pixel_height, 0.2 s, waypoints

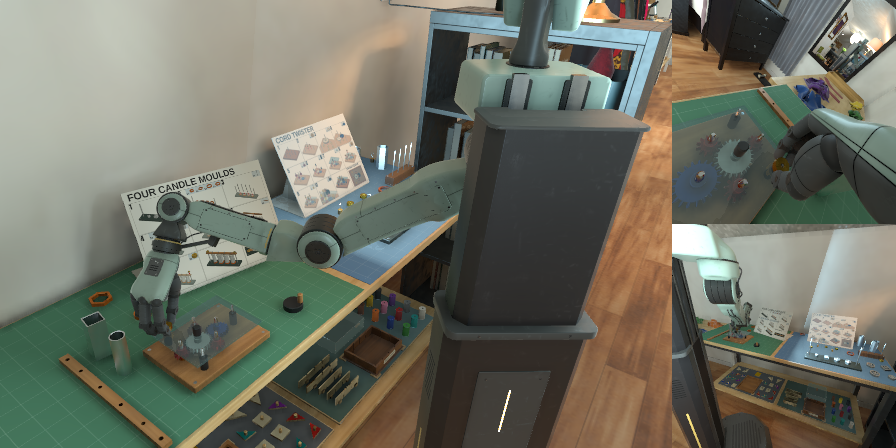R -365 744 881, 0 100 0, -28 0 -96, 16, tips 19 38 148, 31 73 150, 7 74 149, -13 48 76. Base. Camera 821, 1 47 88, 100 -3 0

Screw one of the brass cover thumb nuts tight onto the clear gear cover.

R165323077500525500485t504535486i496482494m500483493r500500498 B500500500
